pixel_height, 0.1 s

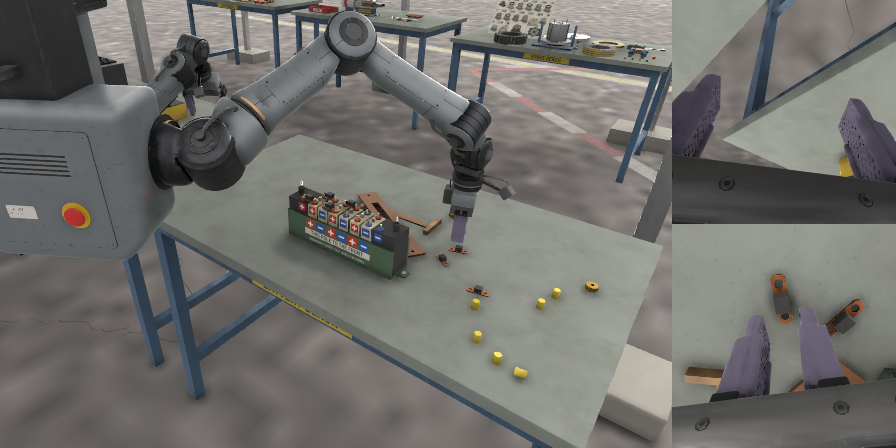R 291 609 963, -1 100 0, -34 -1 -94, 26. L -383 476 1447, 2 93 36, -100 0 5, 94. Base. Camera 660, 0 52 85, 100 -1 0

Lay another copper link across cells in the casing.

R458234046500500500500 L209110183 B500500500
